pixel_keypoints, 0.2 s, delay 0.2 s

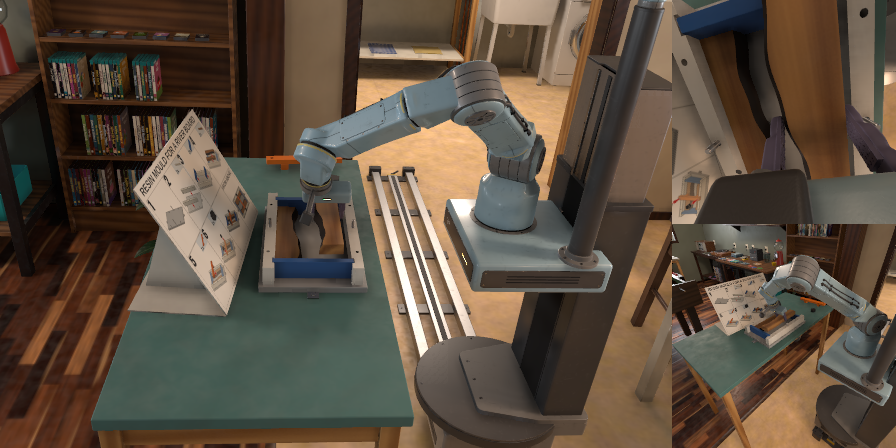R -50 -27 1397, -7 63 77, 100 2 8, 55. Base. Camera 1555, 5 -87 -49

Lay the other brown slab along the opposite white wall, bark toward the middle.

R480429504464483504491484503 B500500500
